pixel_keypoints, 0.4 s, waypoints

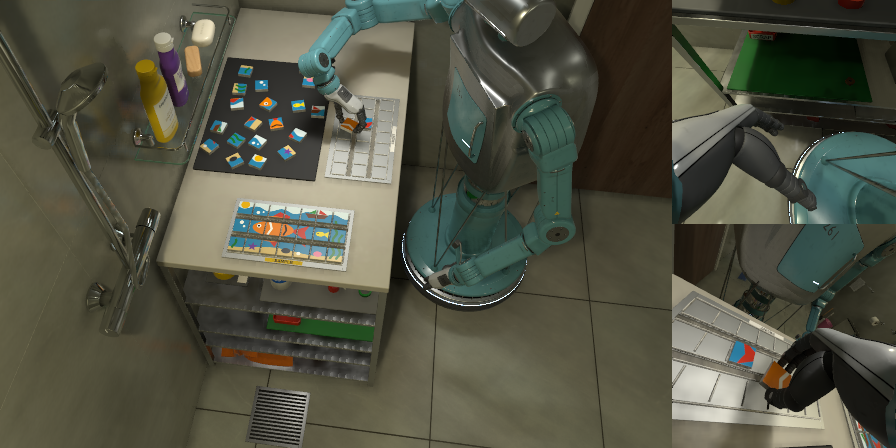R 40 -294 1802, 0 54 84, 86 42 -27, 36, tips 16 21 124, 21 72 125, 4 72 125. L 341 156 1977, 24 -11 96, 81 -52 -27, 96, tips 15 12 123, 21 -106 124, 4 -106 125. Base. Camera 2219, 0 -54 -84

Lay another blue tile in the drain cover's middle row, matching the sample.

R524322493517363490530367496t501509498i500494499m500497500 L601582500 B499500500
